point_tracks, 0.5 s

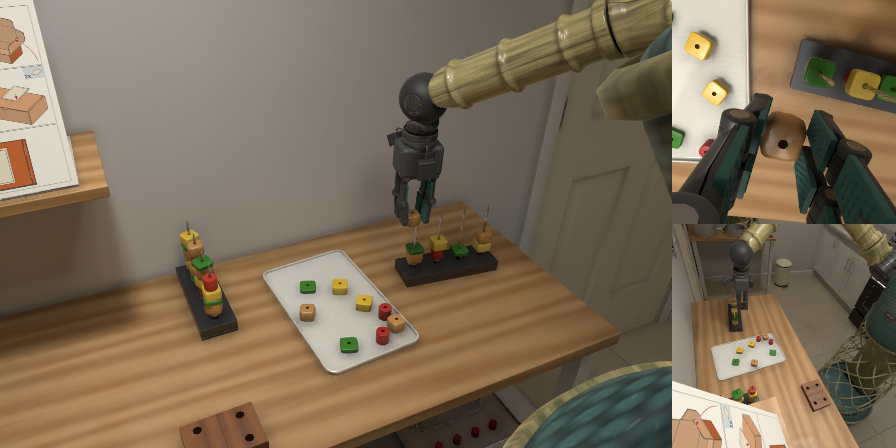R 148 -26 1151, -2 83 56, 97 -12 21, 30. Base. Camera 814, 1 -83 -55
0: (417.0, 154.3, 1.085)
1: (399.0, 210.9, 1.146)
2: (423.2, 208.0, 1.157)
base: (0.000, 0.000, 0.000)

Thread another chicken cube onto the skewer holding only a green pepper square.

0: (461.8, 134.5, 1.141)
1: (443.1, 189.7, 1.202)
2: (464.8, 186.6, 1.214)
